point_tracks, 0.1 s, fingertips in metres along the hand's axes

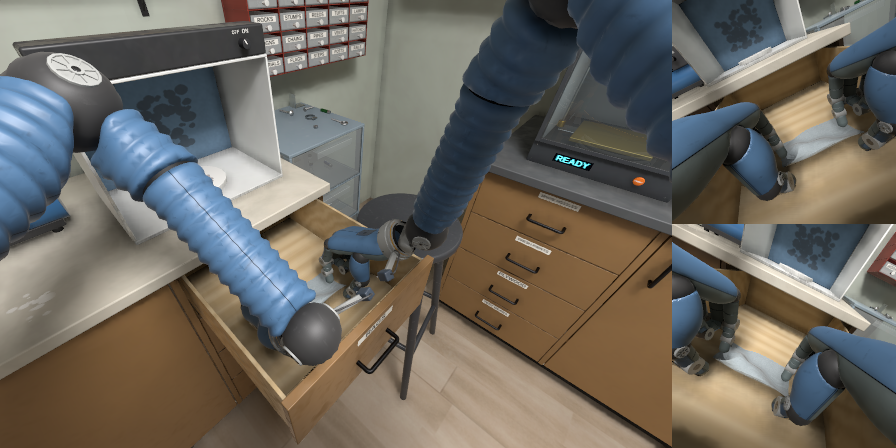R 9 160 793, -17 77 61, -72 -52 46, 22, tips 27 41 198, 28 108 200, 11 70 119, -19 64 106. L -108 241 698, 3 64 77, 72 52 -46, 21, tips 26 -42 198, 28 -107 200, 11 -71 117, -18 -64 106. Camera 1325, 0 -77 -64
0: (347.1, 250.5, 0.720)
1: (344.0, 287.2, 0.783)
2: (332.7, 277.6, 0.803)
3 thumb: (0.027, 0.041, 0.198)
4 index: (0.028, 0.108, 0.200)
5 middle: (0.011, 0.070, 0.119)
6 ring: (-0.019, 0.064, 0.106)
10: (280.9, 302.2, 0.606)
11: (295.2, 330.1, 0.689)
12: (284.1, 318.4, 0.708)
13 thumb: (0.026, -0.042, 0.198)
14 index: (0.028, -0.107, 0.200)
15 middle: (0.011, -0.071, 0.117)
16 ring: (-0.018, -0.064, 0.106)

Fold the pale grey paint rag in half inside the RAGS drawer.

0: (348.1, 250.5, 0.716)
1: (347.7, 289.4, 0.773)
2: (336.2, 280.4, 0.794)
5 middle: (0.010, 0.070, 0.119)
6 ring: (-0.019, 0.064, 0.107)
10: (282.8, 303.0, 0.601)
11: (299.5, 333.9, 0.677)
12: (287.9, 322.4, 0.699)
14 index: (0.028, -0.108, 0.200)
15 middle: (0.011, -0.070, 0.119)
16 ring: (-0.018, -0.065, 0.106)
